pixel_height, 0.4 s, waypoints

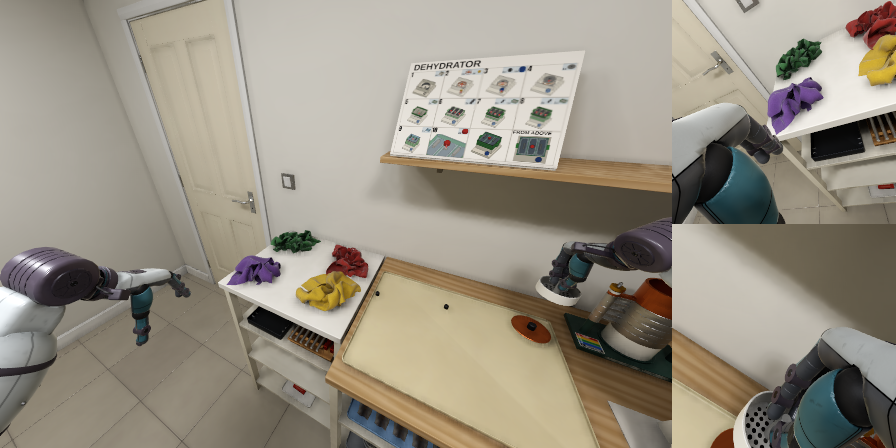R 628 432 474, 4 99 9, 43 -10 90, 3, tips 21 44 153, 34 65 155, 8 69 154. L -443 473 406, 0 100 0, -7 0 -100, 119, tips 21 14 152, 30 -130 154, 6 -130 154. Base. Camera 685, 0 47 88, 100 0 0

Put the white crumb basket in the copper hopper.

R615278289500507499498t500505499i499498499m501497499 L164311212500500500500 B500500500
